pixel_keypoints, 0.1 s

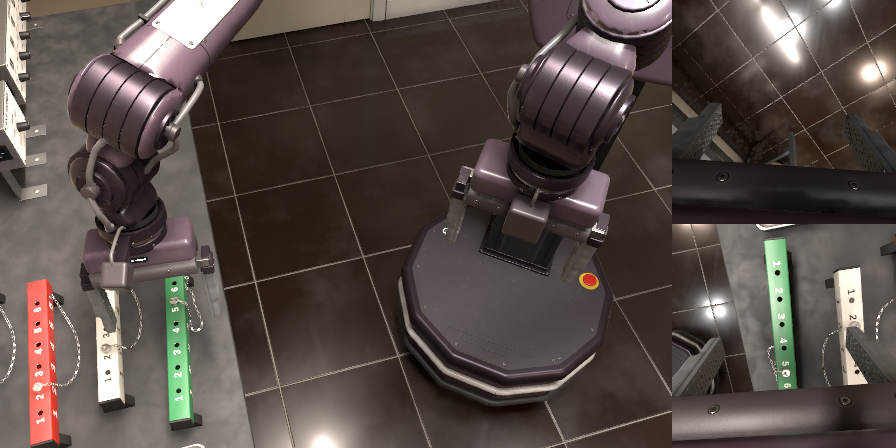R -204 103 746, 4 76 65, -98 14 -11, 110. L 179 24 651, 0 57 82, 92 33 -23, 110. Camera 1639, 1 -57 -82

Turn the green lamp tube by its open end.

R306529522 L699442528
